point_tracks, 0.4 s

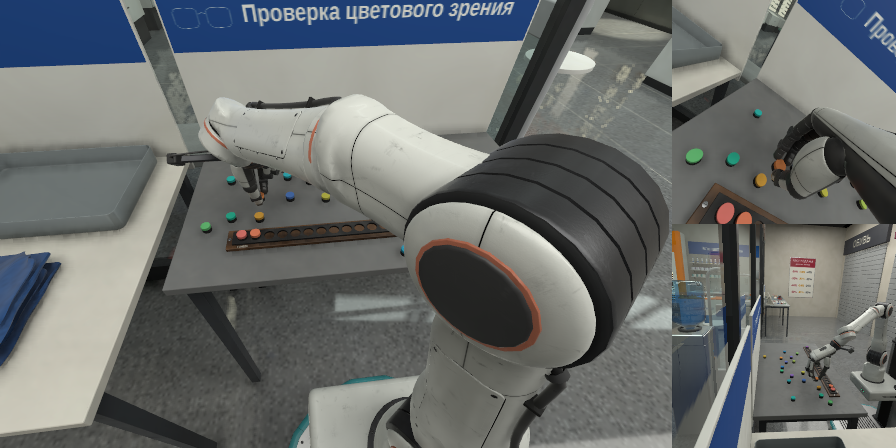R -194 -77 731, -1 63 77, -11 -77 63, 15, tips 20 47 177, 33 83 178, 8 84 178, -15 60 80, -31 60 72. Base. Camera 564, 0 -68 -73
0: (246.4, 152.2, 0.638)
1: (256.7, 196.9, 0.720)
2: (257.5, 187.0, 0.742)
3: (0.020, 0.047, 0.177)
4: (0.033, 0.083, 0.178)
5: (0.008, 0.084, 0.178)
6: (-0.015, 0.060, 0.080)
7: (-0.031, 0.060, 0.072)
base: (0.000, 0.000, 0.000)

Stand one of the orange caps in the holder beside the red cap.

0: (253.1, 179.5, 0.595)
1: (263.6, 221.8, 0.680)
2: (264.0, 215.4, 0.693)
3: (0.021, 0.056, 0.174)
4: (0.032, 0.079, 0.177)
5: (0.008, 0.080, 0.176)
